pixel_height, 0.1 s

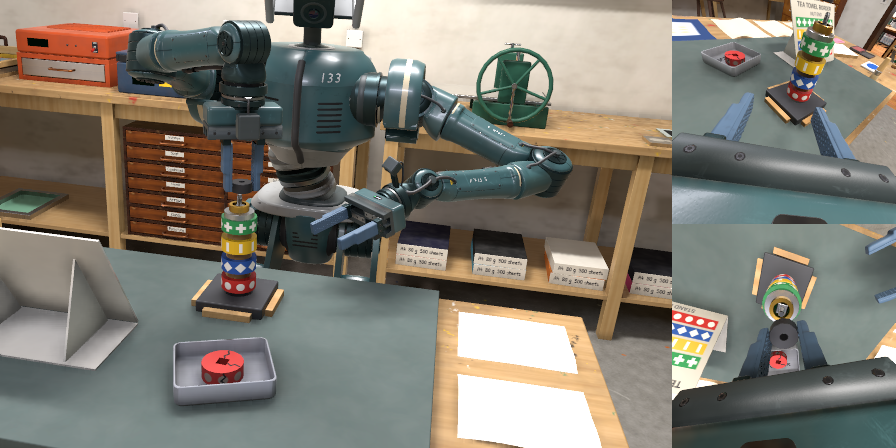R -126 312 980, -1 100 0, 94 1 34, 32. L 17 416 1050, -78 25 -57, -59 1 81, 70. Base. Camera 546, 2 35 94, 100 -6 0

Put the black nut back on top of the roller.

R239182230500500500469 L330233130 B500500500
